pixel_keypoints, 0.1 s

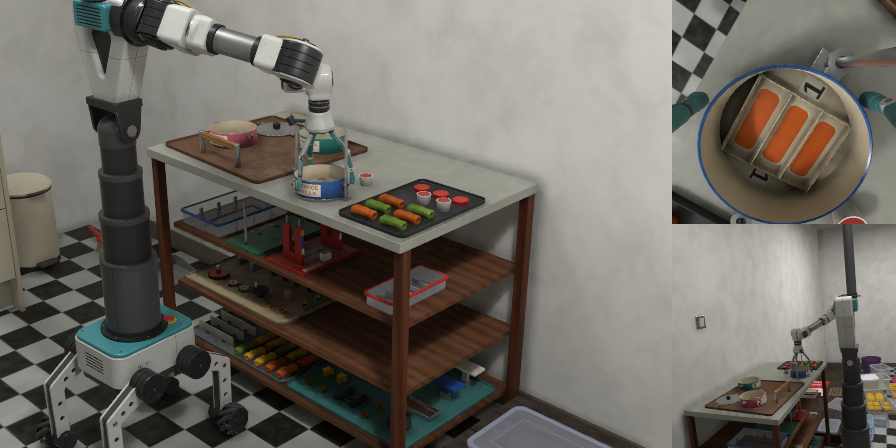R -44 -128 2761, 1 92 39, 64 -31 70, 167, tips 0 -90 199, 78 45 199, -78 45 199. Base. Camera 995, 0 -92 -39

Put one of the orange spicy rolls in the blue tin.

R483364498461438496505410499t500500500i500500500m500500500 B500500500
